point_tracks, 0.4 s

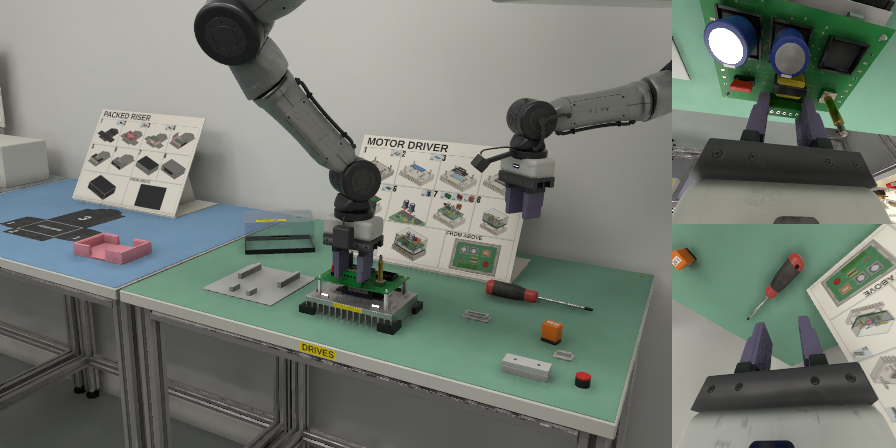R 360 -28 1253, -1 96 27, -45 -25 86, 35. L 30 86 1175, -1 96 28, 87 15 -47, 35. Base. Camera 1349, 1 -96 -28
0: (527.8, 146.2, 1.220)
1: (532.2, 211.6, 1.229)
2: (512.2, 205.0, 1.277)
10: (353.0, 206.0, 1.142)
11: (365.1, 273.2, 1.162)
12: (338.3, 267.7, 1.188)
base: (0.000, 0.000, 0.000)

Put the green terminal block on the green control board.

0: (527.9, 146.1, 1.220)
1: (532.3, 211.5, 1.229)
2: (512.3, 204.9, 1.277)
10: (352.9, 211.8, 1.145)
11: (362.5, 278.2, 1.167)
12: (340.6, 273.5, 1.188)
